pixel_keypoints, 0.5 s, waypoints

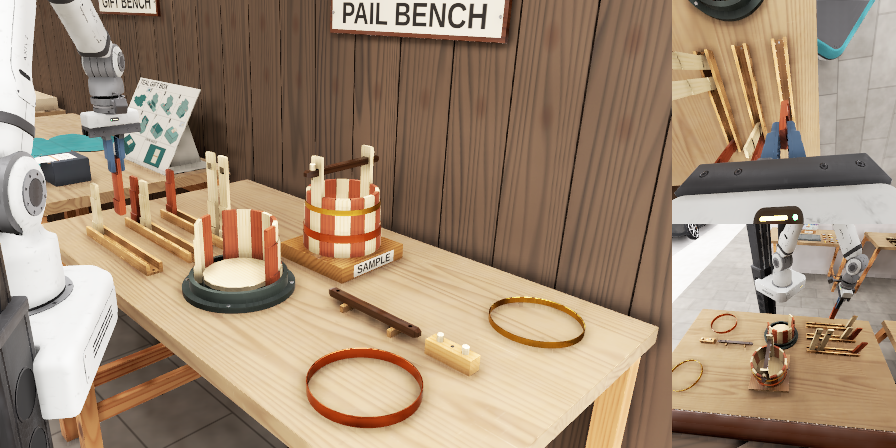R -485 -128 1307, -1 93 35, -76 22 -61, 9. Base. Camera 547, 1 -94 -35

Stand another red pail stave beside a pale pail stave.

R318294375329386375320388382 B500500500
